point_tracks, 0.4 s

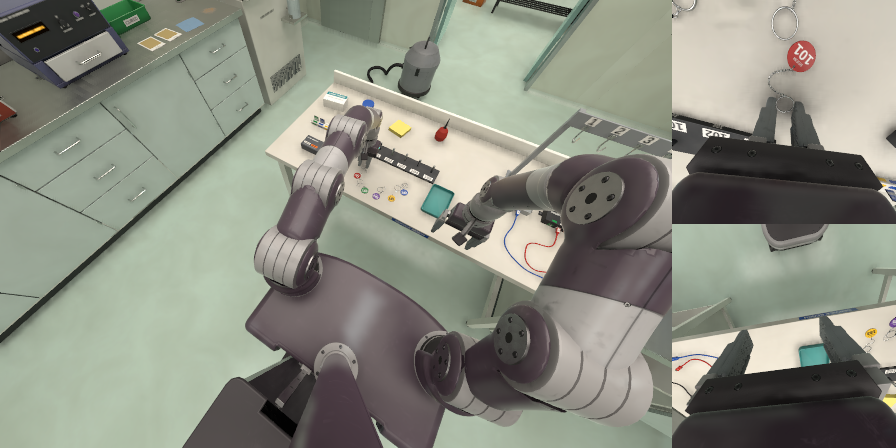R 345 35 667, 0 44 90, -85 -47 23, 94. L 121 -260 961, 1 44 90, -92 -34 17, 24. Camera 763, 0 -44 -90
0: (473.3, 215.9, 0.559)
1: (469.8, 244.2, 0.654)
2: (432.7, 225.6, 0.680)
10: (366.5, 140.9, 0.853)
11: (358.3, 160.8, 0.965)
12: (368.0, 163.8, 0.957)

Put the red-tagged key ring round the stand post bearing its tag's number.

0: (473.3, 215.9, 0.559)
1: (469.7, 244.1, 0.654)
2: (432.7, 225.5, 0.680)
10: (367.0, 137.8, 0.838)
11: (359.0, 158.2, 0.950)
12: (368.2, 161.1, 0.943)
